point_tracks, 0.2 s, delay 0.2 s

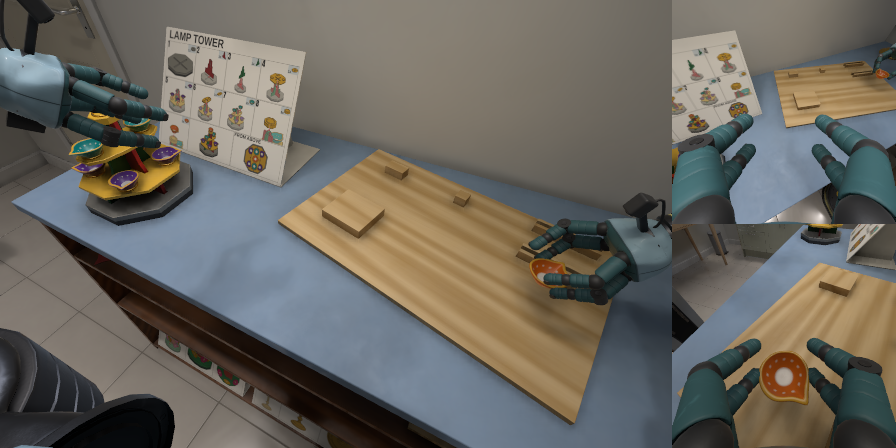R 319 65 483, -81 34 48, 11 -71 70, 46, tips 19 -31 131, 19 31 131, -19 32 131, -19 -32 131. L -256 -143 426, 65 4 76, 62 56 -55, 64, tips 19 40 131, 19 -40 131, -19 -40 131, -19 40 131. Base. Head 27 45. Camera 1295, 0 -71 -71
0: (651.1, 241.2, 0.426)
1: (556.7, 284.9, 0.459)
2: (541.2, 249.3, 0.506)
3: (0.019, -0.031, 0.131)
4: (0.019, 0.031, 0.131)
5: (-0.019, 0.032, 0.131)
6: (-0.019, -0.032, 0.131)
10: (13.4, 79.9, 0.335)
11: (150.7, 126.8, 0.403)
12: (132.6, 103.2, 0.449)
13: (0.019, 0.040, 0.131)
14: (0.019, -0.040, 0.131)
15: (-0.019, -0.040, 0.131)
16: (-0.019, 0.040, 0.131)
base: (0.000, 0.000, 0.000)
head: (0.470, 0.786)

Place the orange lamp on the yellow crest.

0: (651.9, 241.6, 0.426)
1: (557.4, 285.2, 0.460)
2: (541.9, 249.7, 0.506)
4: (0.019, 0.031, 0.132)
5: (-0.019, 0.028, 0.131)
6: (-0.019, -0.029, 0.130)
10: (14.1, 79.5, 0.334)
11: (151.6, 126.7, 0.402)
12: (133.3, 102.9, 0.449)
15: (-0.019, -0.041, 0.131)
16: (-0.019, 0.041, 0.131)
base: (-0.002, 0.009, 0.054)
head: (0.468, 0.786)
